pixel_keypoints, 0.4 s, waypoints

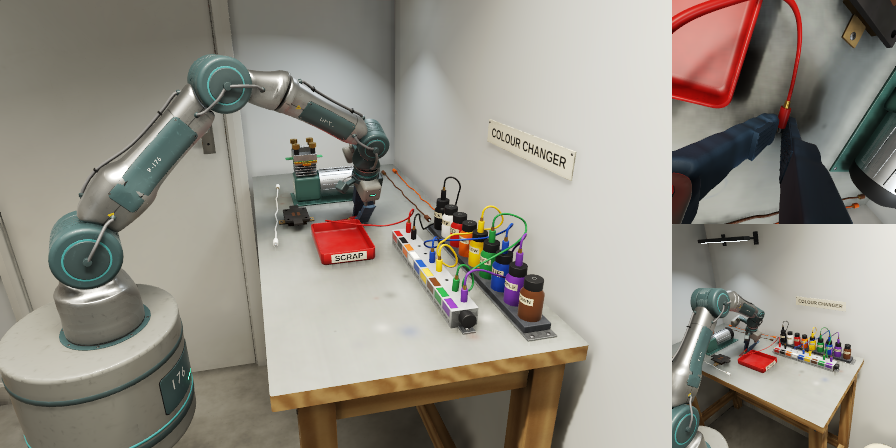R 63 -23 1314, -8 71 70, -29 -68 67, 9. Base. Camera 506, -4 -92 -39

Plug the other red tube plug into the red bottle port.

R530430504526485506523477501 B500500500
